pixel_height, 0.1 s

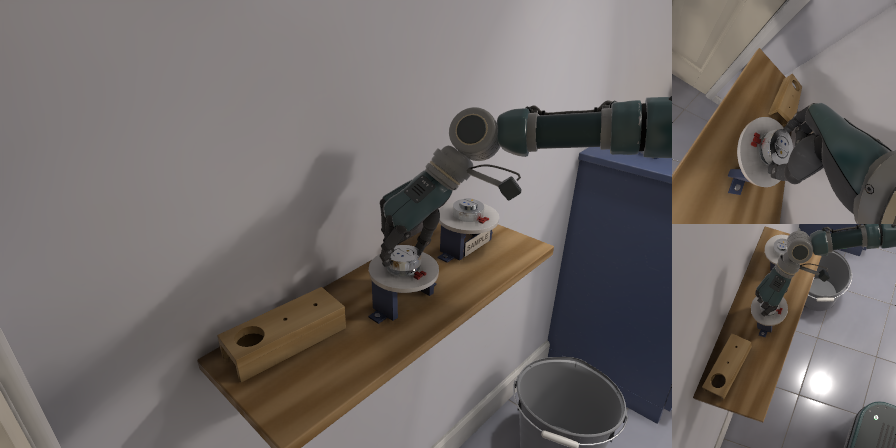R 77 476 716, -19 97 17, -84 -6 -54, 35, tips 14 11 124, 14 77 125, 6 45 63, -10 43 56, -22 42 51. Camera 573, -3 50 87, 100 7 0

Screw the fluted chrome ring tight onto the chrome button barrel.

R401254096491523496485t502523497i503478495m500500500r500500500l500500500
